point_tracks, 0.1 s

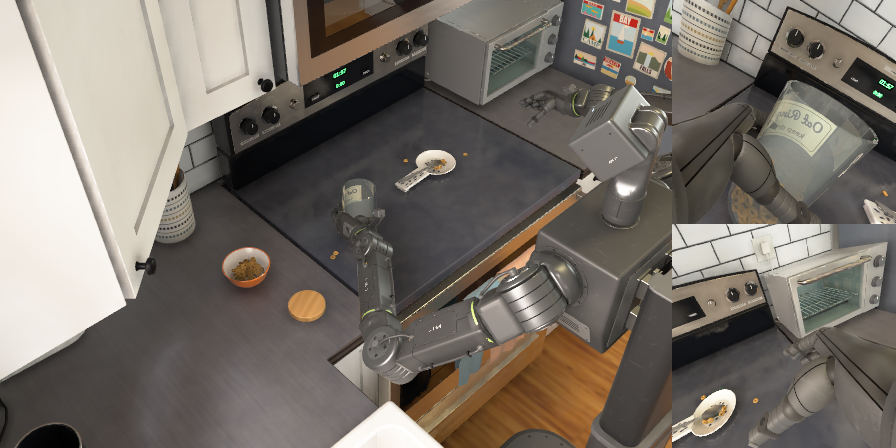R 506 -295 1921, -79 44 42, 2 -68 73, 81, tips 12 -12 103, 17 86 105, 3 90 105, -11 91 102, -23 89 85. L 55 -32 1819, 34 -35 87, 94 21 -28, 81, tips 13 21 97, 18 -88 105, 4 -87 105, -10 -87 102, -23 -86 87. Camera 1293, -4 -73 -68
0: (568.3, 88.2, 1.871)
1: (529.5, 122.5, 1.884)
2: (522.9, 101.0, 1.958)
3: (0.012, -0.012, 0.103)
4: (0.017, 0.086, 0.105)
5: (0.003, 0.090, 0.105)
6: (-0.011, 0.091, 0.102)
7: (-0.023, 0.089, 0.085)
10: (340.7, 227.3, 1.715)
11: (375.9, 214.3, 1.805)
12: (338.1, 206.0, 1.833)
13: (0.013, 0.021, 0.097)
14: (0.018, -0.088, 0.105)
15: (0.004, -0.087, 0.105)
16: (-0.010, -0.087, 0.102)
17: (-0.023, -0.086, 0.087)

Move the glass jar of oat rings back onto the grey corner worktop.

0: (568.2, 88.2, 1.871)
1: (529.5, 122.5, 1.884)
2: (522.8, 101.0, 1.958)
4: (0.017, 0.090, 0.104)
7: (-0.023, 0.090, 0.084)
10: (340.8, 227.3, 1.715)
11: (376.0, 214.3, 1.805)
12: (338.1, 206.0, 1.833)
13: (0.013, 0.022, 0.098)
14: (0.018, -0.093, 0.102)
15: (0.004, -0.076, 0.105)
16: (-0.010, -0.076, 0.102)
17: (-0.023, -0.081, 0.089)
